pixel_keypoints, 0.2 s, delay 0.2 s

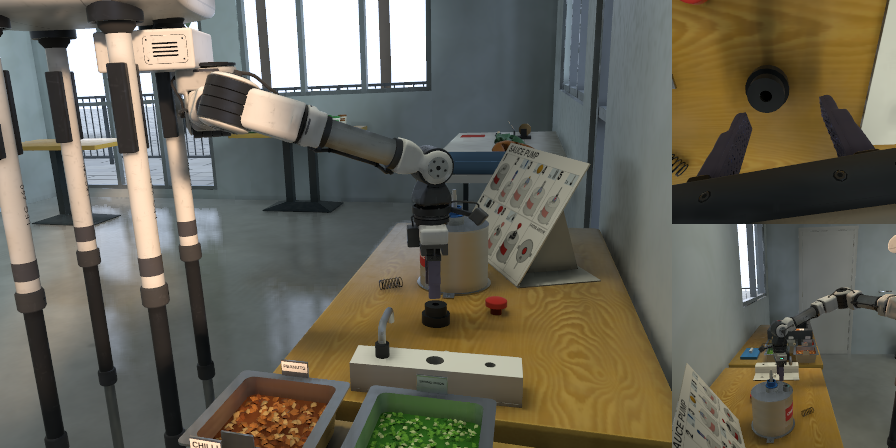R 180 112 1080, 6 97 25, -8 25 -96, 66. Base. Camera 467, -5 -97 -25

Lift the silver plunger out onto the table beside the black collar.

R596493518594574517601597518 B500500500
